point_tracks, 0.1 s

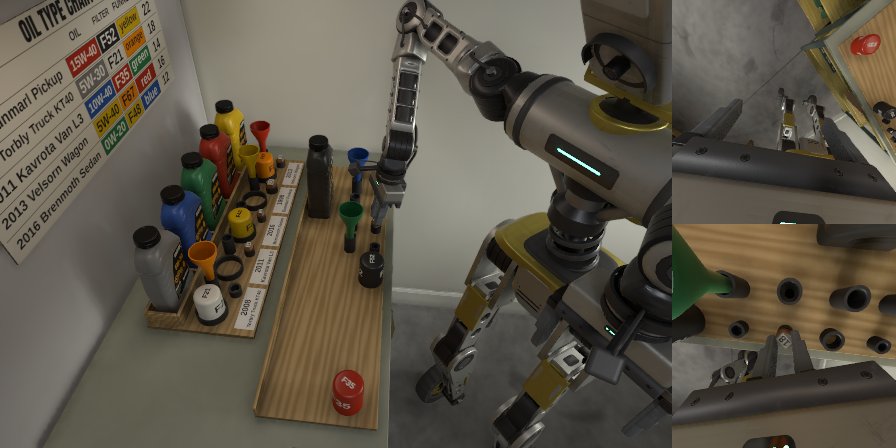R 104 -19 1107, -17 74 65, -22 -67 71, 20. L 276 169 485, 0 72 69, -50 -60 62, 110. Base. Camera 812, 0 -72 -69
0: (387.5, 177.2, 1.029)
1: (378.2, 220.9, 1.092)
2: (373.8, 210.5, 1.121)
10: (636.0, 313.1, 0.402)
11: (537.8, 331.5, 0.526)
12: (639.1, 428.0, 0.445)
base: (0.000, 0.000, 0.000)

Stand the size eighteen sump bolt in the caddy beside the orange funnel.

0: (387.7, 177.0, 1.028)
1: (379.1, 222.2, 1.088)
2: (373.3, 208.9, 1.124)
10: (636.5, 313.2, 0.402)
11: (538.2, 331.6, 0.525)
12: (639.5, 428.1, 0.444)
